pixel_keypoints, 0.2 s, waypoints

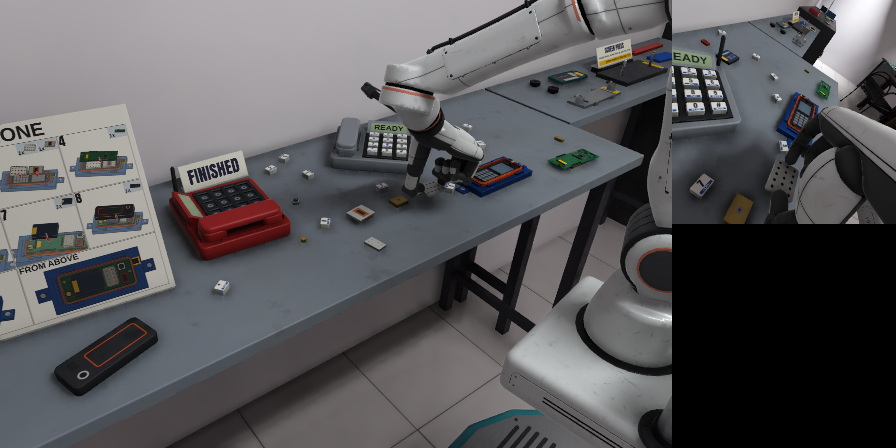R 190 -68 1143, -9 78 62, 81 -31 50, 24, tips 23 35 155, 24 99 156, 9 63 94, -14 59 83, -31 58 76. Base. Camera 616, 2 -82 -56

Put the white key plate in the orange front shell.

R623357522607438522617433515t501508498i501493498m500501497r500501497l501501499 B500500500
